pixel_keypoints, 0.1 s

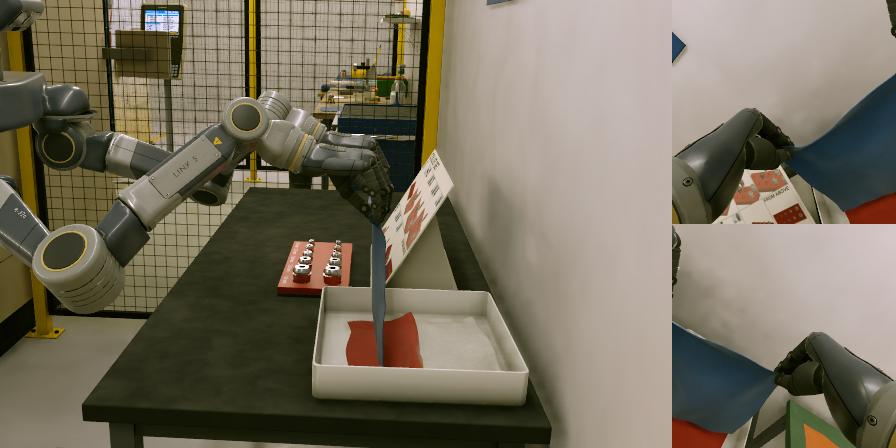R 61 -17 1062, 45 86 24, 89 -43 -13, 0, tips 14 40 125, 21 51 126, 4 50 125, -12 47 121, -27 49 110. L 73 -59 1266, 45 87 21, -89 42 18, 0, tips 16 -42 125, 23 -53 127, 5 -50 126, -13 -47 122, -28 -49 109. Base. Camera 554, 2 -96 -27

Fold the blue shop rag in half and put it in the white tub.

R497374501526483501538474500t502518494i499490496m500496498l500501500 L505355498529448498539441498t501483494i498512496m500503498r500500500l501500500 B500500500
